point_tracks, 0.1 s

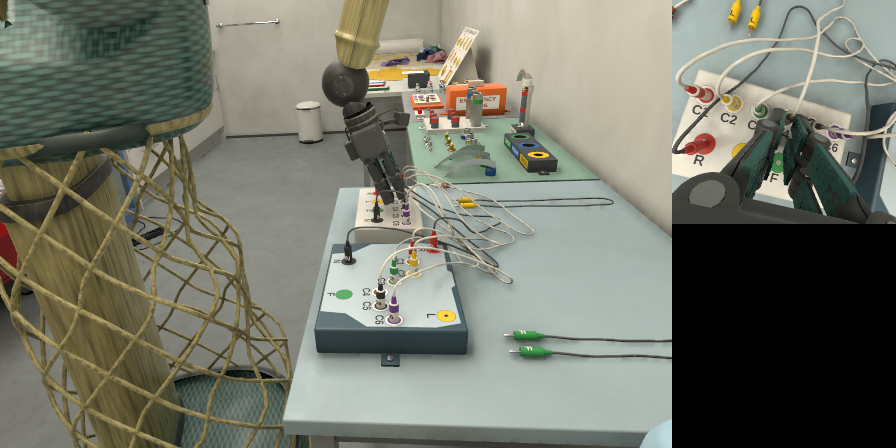R 115 -66 911, 42 83 36, -10 43 -90, 11. Base. Camera 424, -7 -90 -43
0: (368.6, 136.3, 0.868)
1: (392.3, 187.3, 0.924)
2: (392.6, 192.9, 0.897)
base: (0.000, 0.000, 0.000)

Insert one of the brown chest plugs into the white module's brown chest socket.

0: (369.1, 139.7, 0.870)
1: (392.5, 191.4, 0.922)
2: (392.7, 195.1, 0.905)
